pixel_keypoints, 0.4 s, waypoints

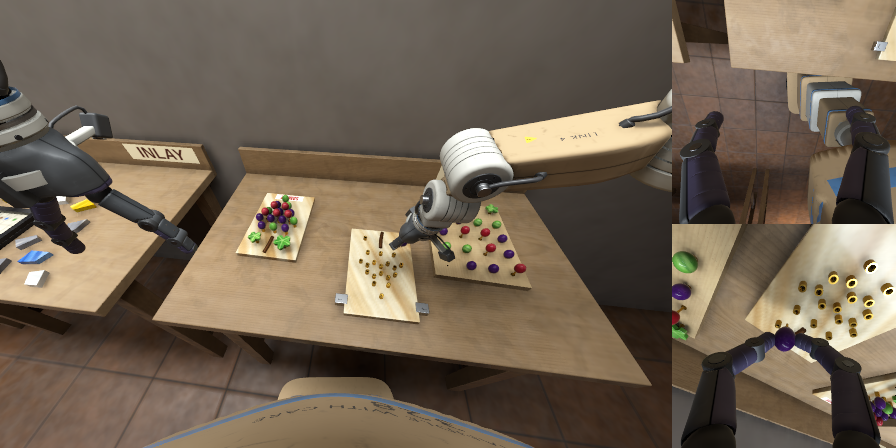R 175 43 576, -1 33 94, -86 47 -18, 17, tips 0 -16 145, 0 18 146. L -272 27 294, 0 67 75, 100 0 1, 126, tips 0 75 146, 0 -74 147. Base. Camera 558, 0 -66 -75

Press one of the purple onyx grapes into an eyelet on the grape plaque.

R574513551562529539556534544t500512495i500481492 L204413500 B500500501
